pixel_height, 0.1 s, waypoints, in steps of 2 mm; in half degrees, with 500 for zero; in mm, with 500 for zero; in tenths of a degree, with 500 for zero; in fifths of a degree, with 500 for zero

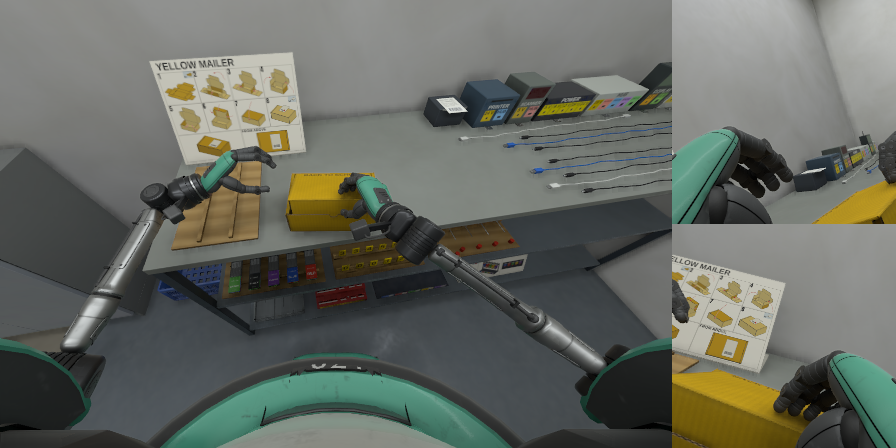R 20 398 365, -51 75 42, -4 -51 86, 38, tips 15 20 124, 21 70 125, 4 76 126, -13 78 122, -27 85 109. L -166 365 412, 84 49 24, -32 79 -52, 45, tips 15 -17 124, 21 -77 126, 4 -77 125, -12 -77 121, -27 -79 109. Base. Head 0 50. Camera 1360, 0 80 59, 100 0 0

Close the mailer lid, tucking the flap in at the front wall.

R342206476486502494504t500497500i500503500m500500499r500503500l500503500 L266176498500501500499t500500500i500500500m500500500r500500500l500500500 B500500500 E501500
